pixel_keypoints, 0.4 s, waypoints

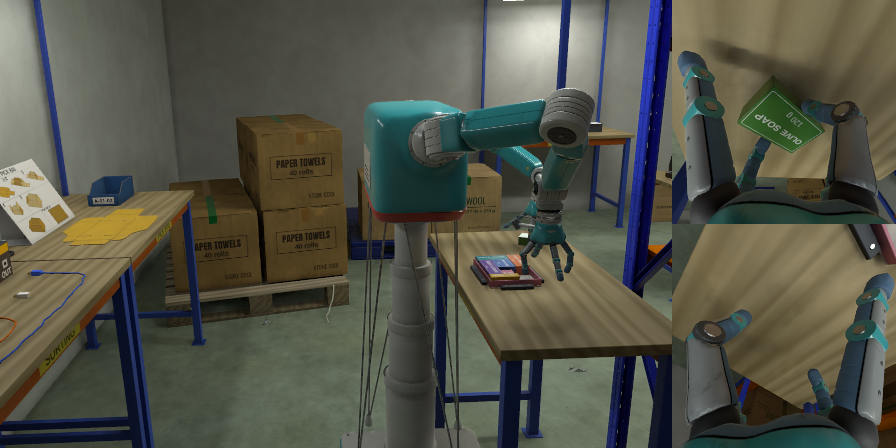R 535 116 1569, 4 97 26, 100 -4 1, 91, tips 0 -52 123, 94 0 111, 0 52 123, -96 0 109. L 683 40 2146, -9 94 33, -48 25 -84, 52, tips 0 34 123, 92 0 112, 0 -31 123, -94 0 110. Base. Camera 660, -3 -96 -27

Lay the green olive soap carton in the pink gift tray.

R710499500684568500730565500t500500500i502500498m500500500r500500500 L701460497693512501696507494t500490497i496500503m500514496r507500505 B500500500
